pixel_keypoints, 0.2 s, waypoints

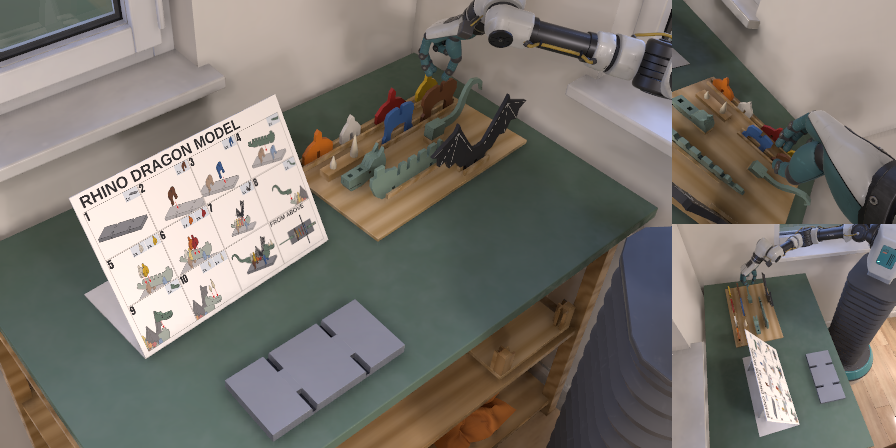R 207 -308 1690, -3 72 69, -80 -43 41, 18, tips 15 30 124, 23 63 125, 7 64 125, -10 40 67, -21 39 60. Base. Camera 1152, 3 -72 -70

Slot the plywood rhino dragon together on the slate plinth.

R610189528612272527594260528t500499500i500500501m500500501r500500500l500500500 B500500501
